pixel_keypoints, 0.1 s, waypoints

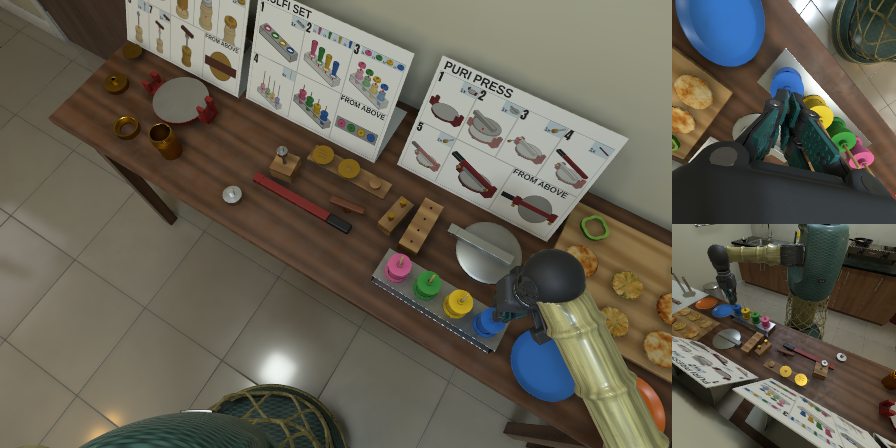R 330 168 885, 1 38 93, -99 -9 5, 4. Base. Camera 1043, -1 -38 -93

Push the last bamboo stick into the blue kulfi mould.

R684605516665627514657625514 B500500500
